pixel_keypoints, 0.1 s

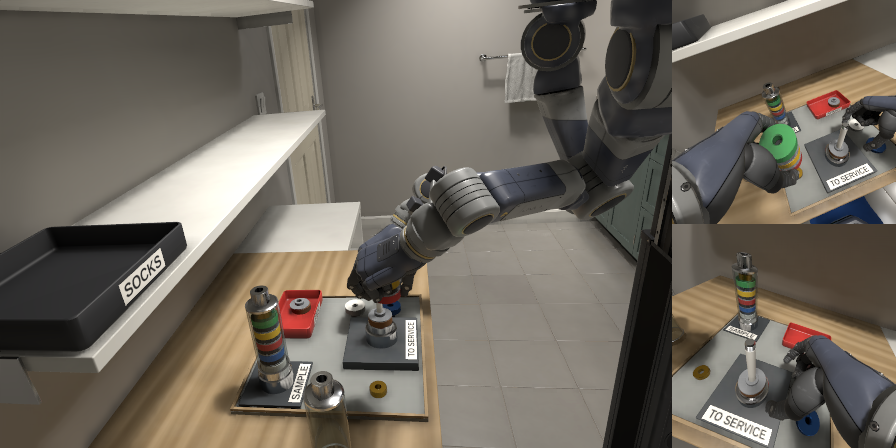R 87 135 948, 2 100 -2, -98 2 19, 44, tips 15 6 124, 15 87 125, 6 43 74, -10 40 66, -21 39 59. L 81 109 737, 15 69 71, 98 -3 -17, 41, tips 14 -17 124, 23 -73 125, 6 -74 125, -10 -43 56, -22 -42 51. Base. Camera 632, -10 -91 -40

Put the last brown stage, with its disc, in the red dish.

R541509496560593495527594495t500500500i500500500m500500500r500500500l500500500 L542525500561596502533596499t501477495i499510498m501512496r500500500l501501501 B500500500
